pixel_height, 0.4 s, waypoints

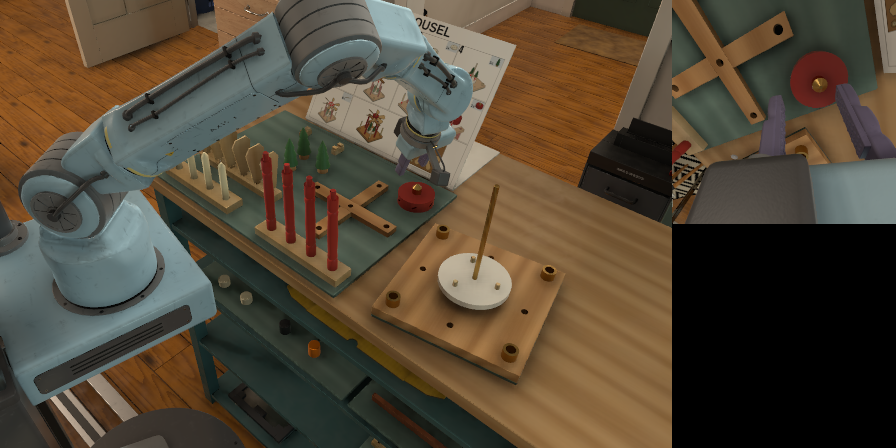R 131 608 868, -19 95 26, 82 1 57, 44. Base. Camera 710, 1 65 76, 100 -1 0

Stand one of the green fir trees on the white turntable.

R356148108501486501500 B500500500
